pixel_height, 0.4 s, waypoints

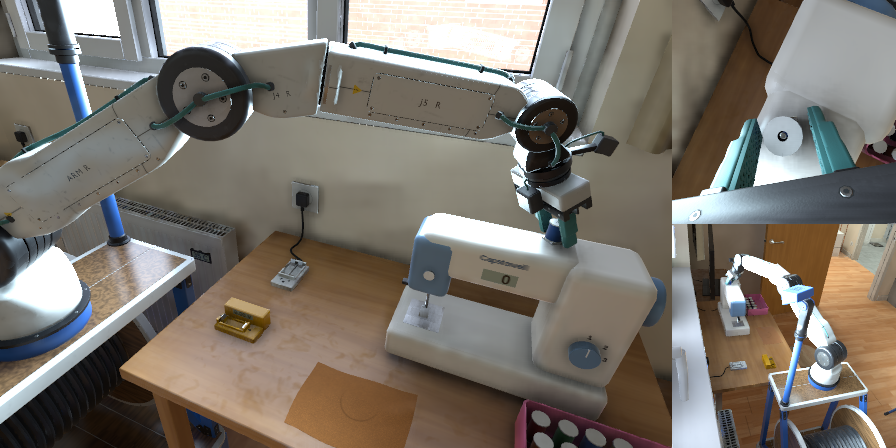R 381 313 554, 47 87 12, 25 -1 -97, 42. Camera 611, 2 49 87, 100 -4 0

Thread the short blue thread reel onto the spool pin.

R560218322500500500540
